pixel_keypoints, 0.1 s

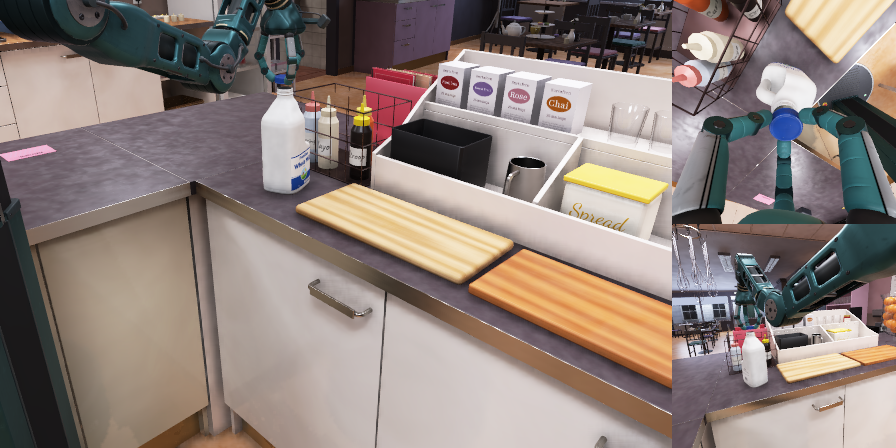R -119 -337 1267, -2 90 44, -59 34 -73, 36, tips 0 -24 152, 25 14 152, -22 13 152. Camera 1430, 2 -90 -44

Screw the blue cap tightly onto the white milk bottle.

R447206506453286501442290510t500507497i490493496m510494496
